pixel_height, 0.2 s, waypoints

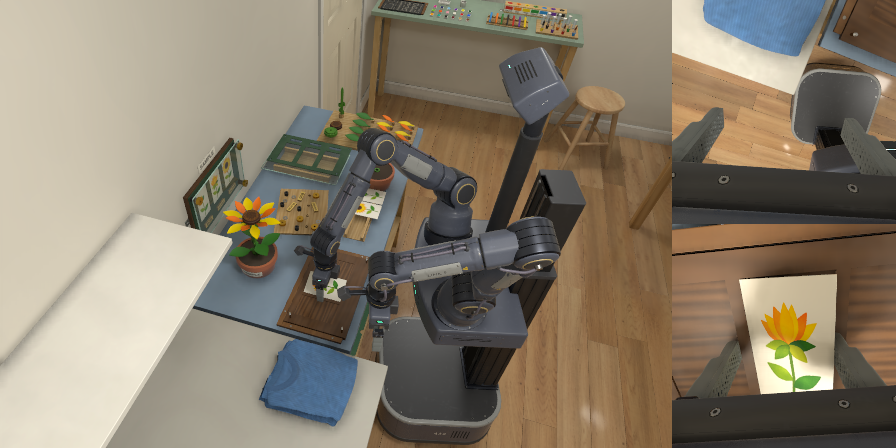R -7 1308 973, 0 100 0, 30 0 95, 81. L 125 1082 685, 0 100 0, 4 0 100, 110. Base. Camera 1335, 2 72 69, 100 -2 0

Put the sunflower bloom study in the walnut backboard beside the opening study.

R324285027500500500500 L375325253500500500500 B500500500
